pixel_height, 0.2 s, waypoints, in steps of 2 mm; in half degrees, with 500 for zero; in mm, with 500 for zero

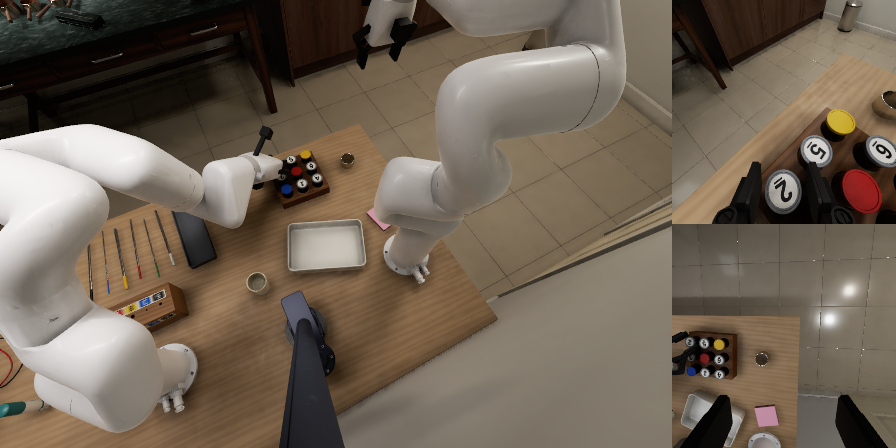R 105 480 692, -15 99 5, 88 11 46, 89. L -184 714 547, 27 68 68, 93 0 -37, 42. Camera 1587, 0 90 43, 100 0 0

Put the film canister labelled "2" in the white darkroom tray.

R377057553 L274162436500500500460
